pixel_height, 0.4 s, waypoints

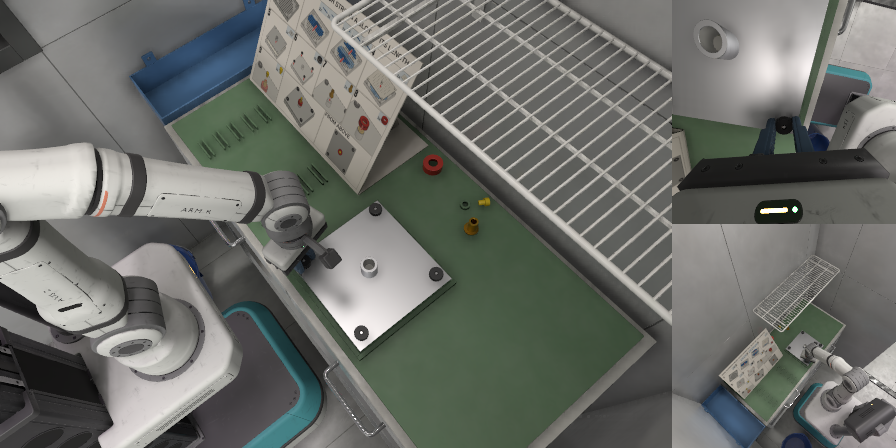R -128 808 337, 0 100 1, -61 1 -80, 23. Base. Camera 868, -8 89 45, 100 9 0

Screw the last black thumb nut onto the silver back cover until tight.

R303259060500606501477 B500500500
